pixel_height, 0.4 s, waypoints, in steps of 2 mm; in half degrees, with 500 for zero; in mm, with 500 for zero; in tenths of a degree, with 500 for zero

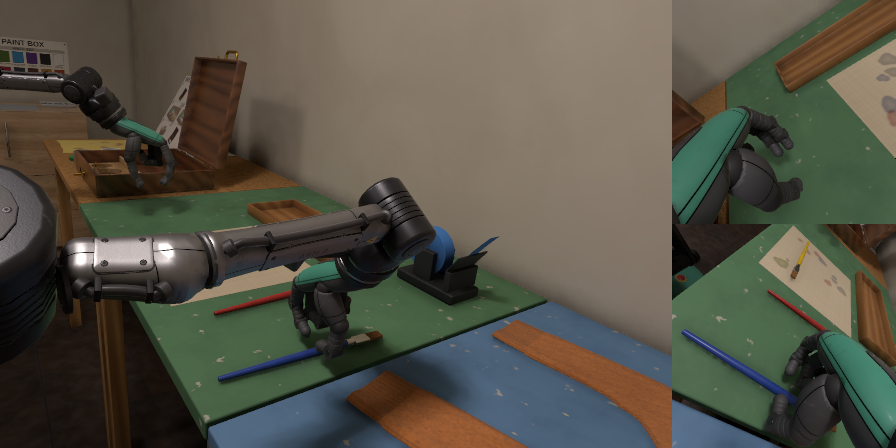R 0 327 509, 0 100 -1, -54 1 84, 13, tips 18 27 106, 17 67 108, 6 43 74, -10 40 66, -21 39 60. L -370 254 981, 12 99 -9, -82 5 -57, 34, tips 15 -22 124, 24 -71 125, 6 -71 125, -10 -40 66, -21 -39 60. Base. Camera 1120, 3 31 95, 100 -8 0

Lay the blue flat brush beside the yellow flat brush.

R312359387500501500499t500500500i500499500m500500500r500500500l500500500 L151179433500500500501t500501500i500500500m500501500r500500500l500500500 B500500500
